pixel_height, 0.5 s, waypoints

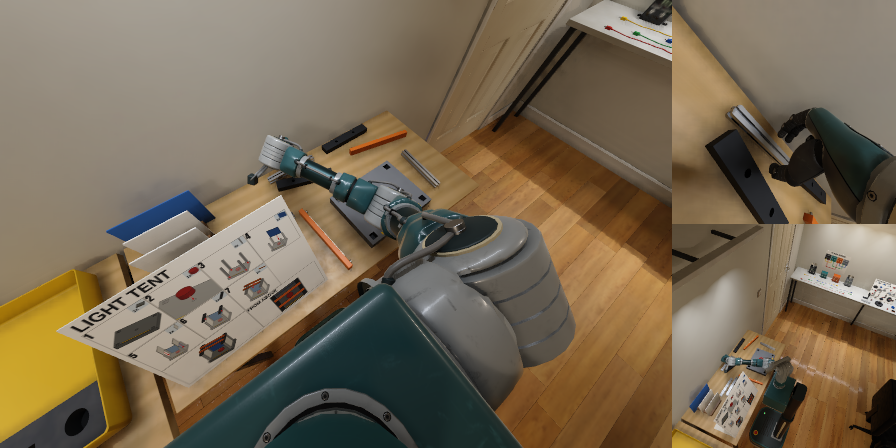R -161 616 542, 34 91 25, -59 0 81, 42, tips 15 18 125, 24 75 126, 6 75 126, -10 40 66, -21 39 60. Base. Head -35 63. Camera 661, 0 90 44, 100 0 0

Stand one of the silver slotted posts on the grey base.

R291168019500500500500t500500500m500500500r499500500l500500500 B500500500
